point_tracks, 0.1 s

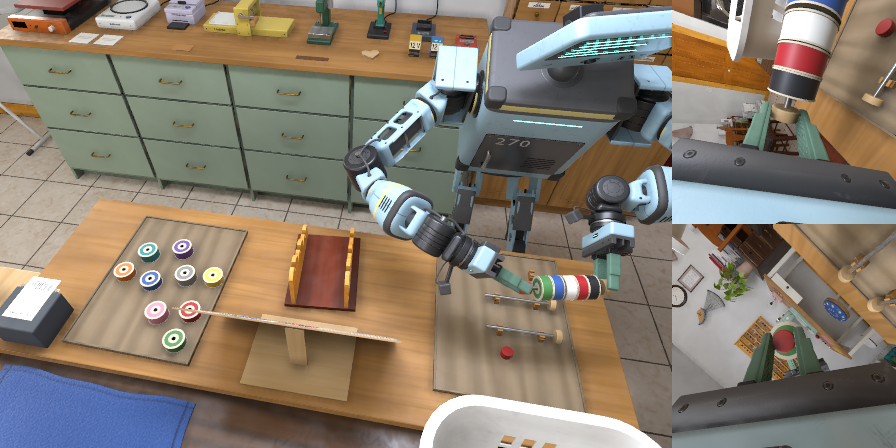R 383 131 906, 86 51 -8, 1 14 99, 25. L 557 128 904, -20 92 -33, -2 33 94, 30. Base. Camera 955, 0 -68 -73
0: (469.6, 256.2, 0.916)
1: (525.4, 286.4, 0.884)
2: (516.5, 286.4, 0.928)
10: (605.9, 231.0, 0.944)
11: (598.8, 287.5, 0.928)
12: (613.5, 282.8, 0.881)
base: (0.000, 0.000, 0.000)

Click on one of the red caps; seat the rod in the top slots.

0: (469.6, 256.1, 0.916)
1: (527.4, 286.2, 0.874)
2: (514.8, 286.3, 0.937)
10: (605.4, 231.1, 0.943)
11: (603.1, 286.5, 0.913)
12: (609.0, 284.6, 0.894)
